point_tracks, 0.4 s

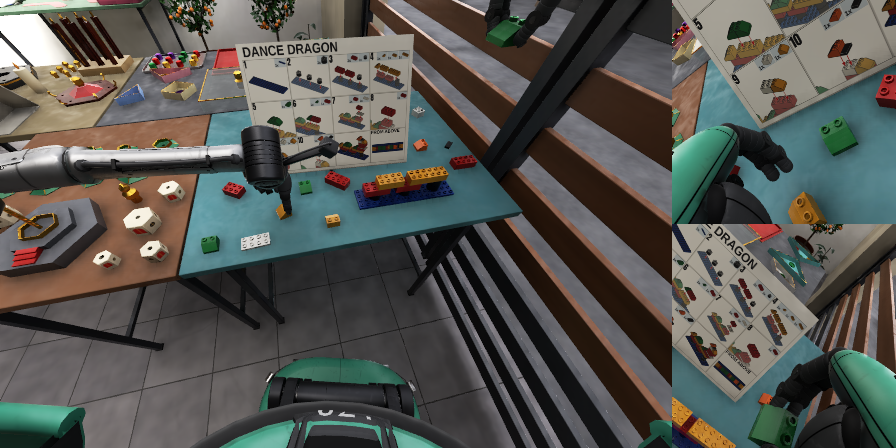R 225 -252 287, 1 57 82, -29 -78 55, 26, tips 16 25 124, 23 66 125, 6 66 125, -10 43 56, -22 42 51. L -121 -61 519, 1 57 82, 38 75 -53, 59, tips 15 -10 124, 24 -84 125, 7 -84 125, -10 -40 66, -22 -39 60. Base. Head 3 44. Camera 1225, -1 -57 -82
0: (600.8, -157.8, 0.189)
1: (523.8, 31.8, 0.275)
2: (498.1, 21.0, 0.300)
3: (0.016, 0.025, 0.124)
4: (0.023, 0.066, 0.125)
5: (0.006, 0.066, 0.125)
6: (-0.010, 0.043, 0.056)
7: (-0.022, 0.042, 0.051)
10: (269.8, 153.9, 0.421)
11: (287.4, 209.0, 0.498)
12: (278.6, 185.4, 0.540)
13: (0.015, -0.010, 0.124)
14: (0.024, -0.084, 0.125)
15: (0.007, -0.084, 0.125)
16: (-0.010, -0.040, 0.066)
17: (-0.022, -0.039, 0.060)
base: (0.000, 0.000, 0.000)
head: (0.052, 0.768)

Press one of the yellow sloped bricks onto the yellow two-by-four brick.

0: (599.6, -155.2, 0.190)
1: (518.9, 30.8, 0.280)
2: (501.7, 23.6, 0.297)
3: (0.018, 0.053, 0.114)
4: (0.022, 0.051, 0.121)
5: (0.005, 0.053, 0.120)
6: (-0.010, 0.044, 0.055)
7: (-0.021, 0.041, 0.051)
10: (268.4, 154.6, 0.421)
11: (289.1, 208.2, 0.501)
12: (274.2, 187.0, 0.539)
14: (0.024, -0.083, 0.125)
15: (0.006, -0.085, 0.125)
17: (-0.021, -0.039, 0.060)
